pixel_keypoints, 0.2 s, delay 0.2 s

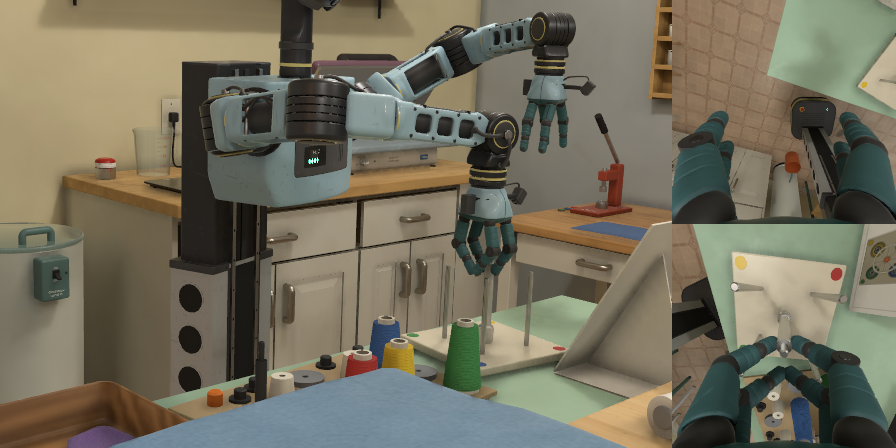R 238 70 1672, -4 98 19, 64 17 -75, 10, tips 18 -12 131, 19 13 131, -19 6 128, -19 -4 128. L 410 -160 2016, -3 98 19, -49 15 -86, 112, tips 19 66 131, 19 -66 131, -19 -66 131, -19 66 131. Base. Camera 524, 3 -98 -19

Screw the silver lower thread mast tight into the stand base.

R648454500635558503652566498t500494500i500506500m500506501r500494501 L710287500695382500716374500 B500500500
